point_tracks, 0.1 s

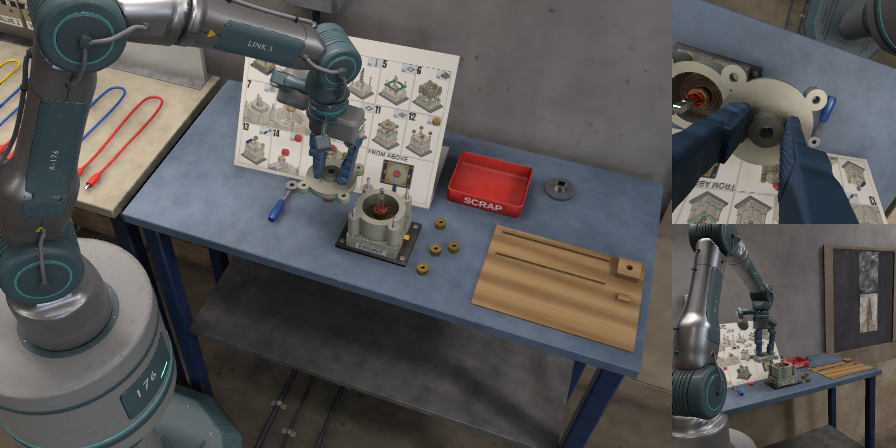R -24 -97 1293, -7 64 76, -93 -32 19, 32. Base. Camera 1055, -1 -67 -75
0: (325.6, 117.9, 1.201)
1: (335.0, 172.9, 1.288)
2: (308.4, 164.1, 1.297)
base: (0.000, 0.000, 0.000)

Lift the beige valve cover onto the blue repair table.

0: (307.0, 134.9, 1.240)
1: (313.9, 186.1, 1.328)
2: (294.1, 179.3, 1.335)
